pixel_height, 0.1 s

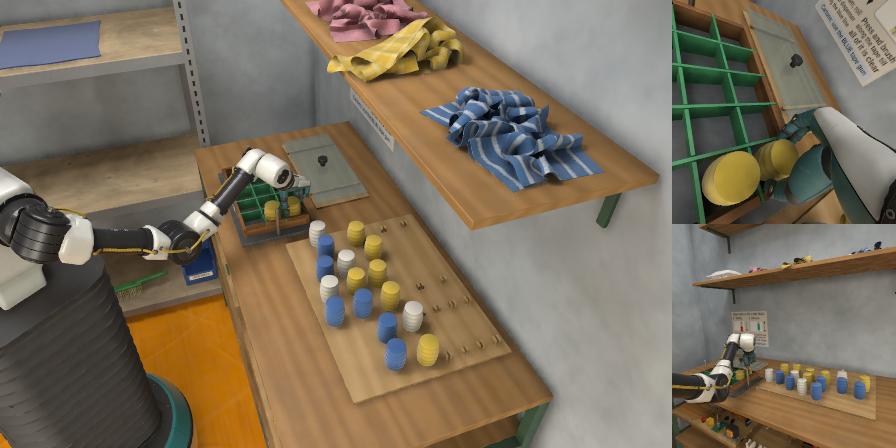R -132 1045 1309, 2 100 0, 43 -1 90, 50, tips 15 13 124, 24 79 126, 6 78 125, -10 43 56, -22 41 51. Base. Camera 1116, 0 65 76, 100 0 0

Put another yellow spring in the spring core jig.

R292203071500500500528t500487500i500514500m500516500r500497505l500499503 B500500500
